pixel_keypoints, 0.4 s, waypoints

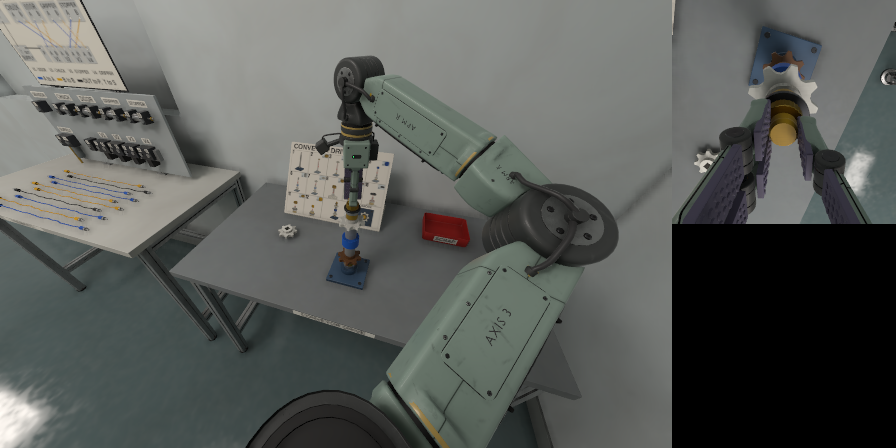R 42 -70 558, 1 76 65, -1 65 -76, 19. Base. Camera 604, 0 -76 -65

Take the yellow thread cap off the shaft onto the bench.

R519371469517441467517450479 B500500500
